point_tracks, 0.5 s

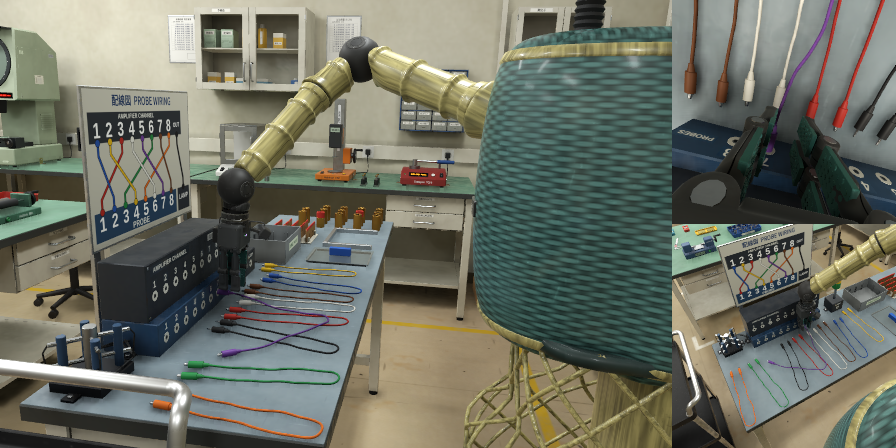R -250 137 1272, -8 97 23, -18 21 -96, 27. Base. Camera 492, 3 -97 -22
0: (233.4, 231.7, 1.244)
1: (235.0, 276.6, 1.294)
2: (228.0, 282.7, 1.249)
base: (0.000, 0.000, 0.000)

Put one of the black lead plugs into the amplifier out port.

0: (234.8, 238.0, 1.152)
1: (237.3, 286.3, 1.201)
2: (228.6, 293.0, 1.157)
